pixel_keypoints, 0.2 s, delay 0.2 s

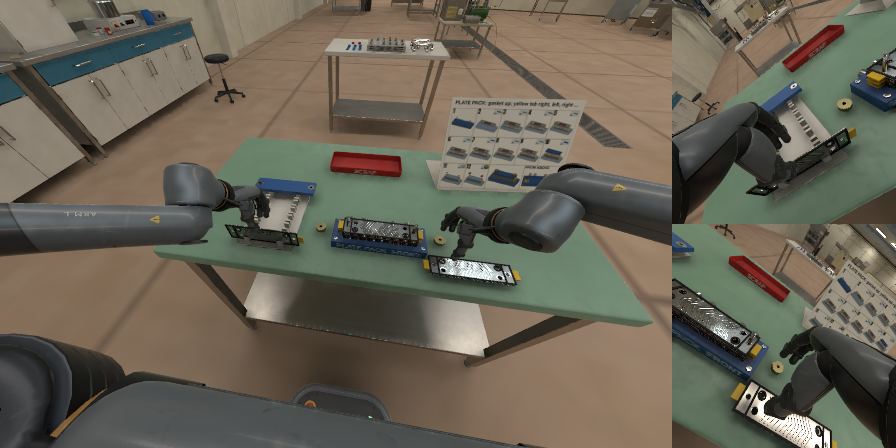R 285 40 549, -7 63 77, 13 -76 64, 68, tips 17 4 124, 27 89 125, 6 89 125, -16 89 121. L -204 -12 595, 7 66 75, -17 75 -64, 30, tips 17 -23 124, 26 -70 125, 6 -70 125, -15 -71 121. Base. Camera 543, 0 -66 -75

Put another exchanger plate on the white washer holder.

R600447532582524524578480529t500500500i501501500m500500500r500500500 L406438499t500500500i500500500m500500500r500500500 B500500500
